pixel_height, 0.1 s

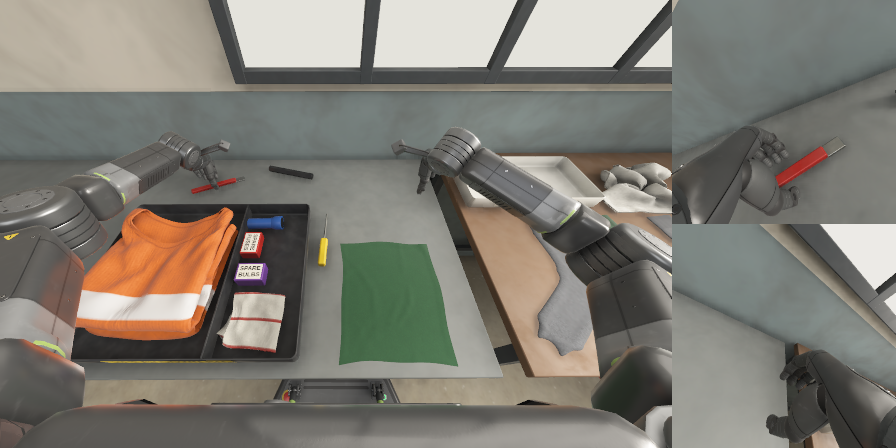R 247 444 487, 3 99 10, 32 -10 94, 52, tips 15 13 124, 21 80 125, 4 80 125, -13 81 121, -28 83 110. L -421 533 586, 0 100 1, 41 1 -91, 42, tips 15 -19 124, 21 -75 125, 4 -75 125, -13 -76 122, -27 -78 109. Base. Head 0 50. Camera 560, 0 80 60, 100 0 0

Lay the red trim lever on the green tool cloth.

R421180116500500500499t500500500i500500500m500500500r500500500l500500500 L214180026500500500501t500500500i500500500m500500500r500500500l500500500 B500500500
